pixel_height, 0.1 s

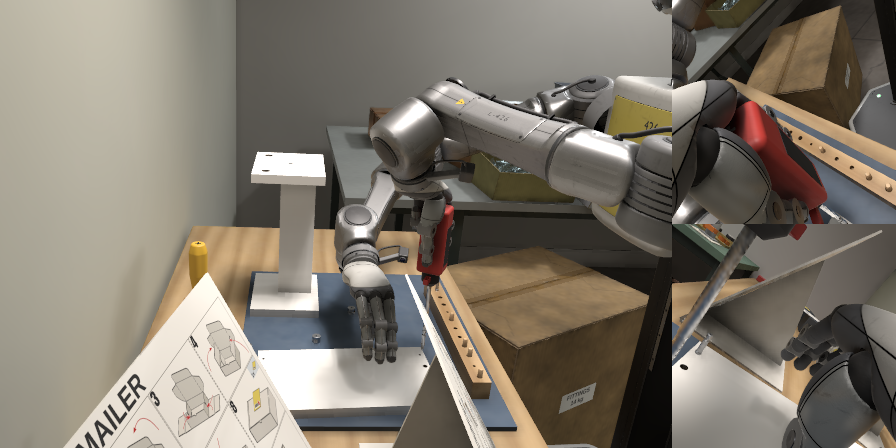R 96 525 848, 5 88 -47, 11 -47 -88, 99, tips 9 -7 132, 25 109 135, 7 108 136, -11 109 131. L 175 376 907, 8 100 -2, -40 1 -92, 35, tips 14 -24 133, 27 -76 135, 8 -76 135, -11 -47 60. Base. Camera 590, 2 35 94, 100 -6 0

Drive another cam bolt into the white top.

R377355055496500499505t498489497m500500500r500500500 L431251215500500500485t515452477i496524492m498527488r500500500 B500500500
